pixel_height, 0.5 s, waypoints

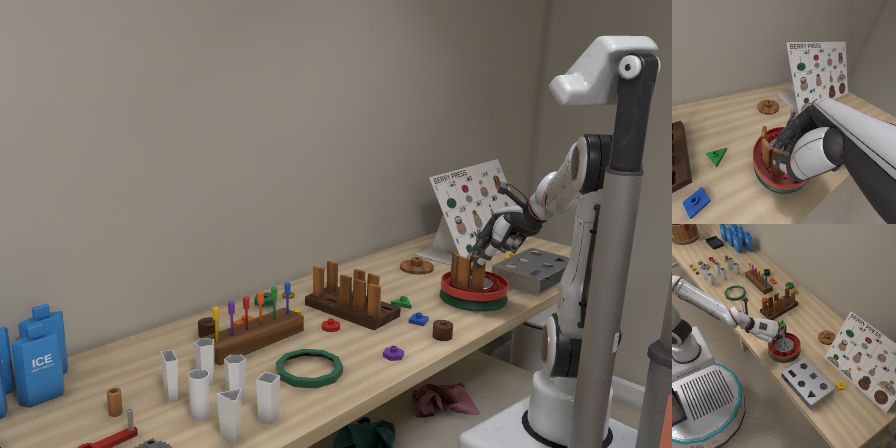R 389 594 1676, -47 88 5, 6 -2 100, 3, tips 22 54 177, 34 79 178, 9 78 178, -15 61 80, -31 59 72. Base. Camera 734, 1 29 96, 100 -2 0

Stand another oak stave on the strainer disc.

R480261130500500500497t502523492i498490496m499488494r500500500l501499501 B500500500
